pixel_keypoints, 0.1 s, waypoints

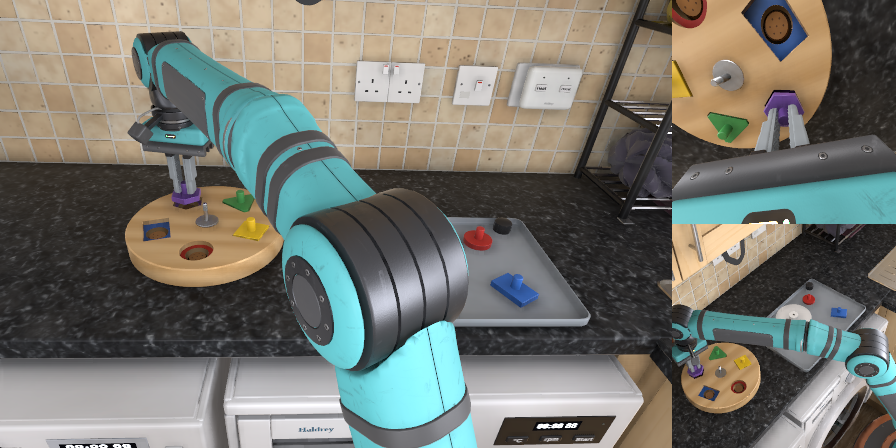R -281 -71 825, -5 84 54, -99 -11 8, 13. Camera 476, 5 -84 -55

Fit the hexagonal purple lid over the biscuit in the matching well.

R340352503357445503343443502
